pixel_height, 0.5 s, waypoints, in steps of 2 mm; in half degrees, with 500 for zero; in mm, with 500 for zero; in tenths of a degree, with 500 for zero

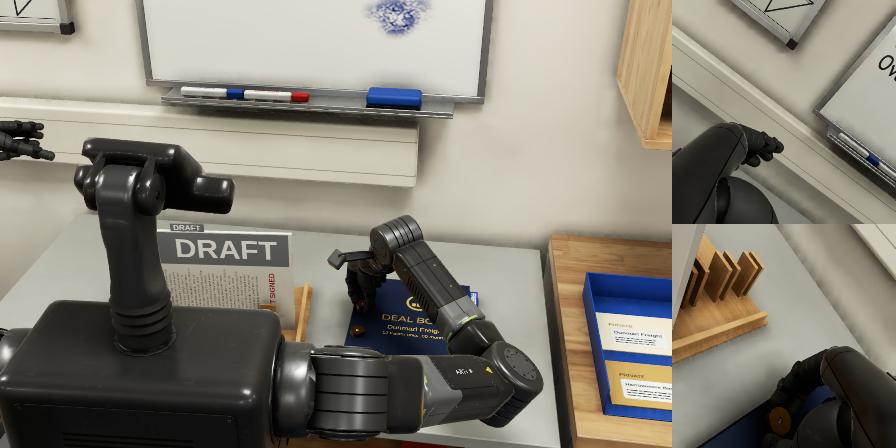R 47 895 1239, 1 100 0, -36 1 93, 24, tips 15 28 124, 23 66 125, 6 66 125, -10 40 61, -21 40 55. L -509 571 1264, 85 30 43, 44 1 -90, 96, tips 15 12 123, 21 -106 124, 4 -106 125, -13 -107 122, -28 -104 102. Base. Camera 1823, 0 50 86, 100 1 0

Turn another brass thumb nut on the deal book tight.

R362302464499378501504t500499500i500501500m500501500r500500504l500499504 L041141626 B500500500
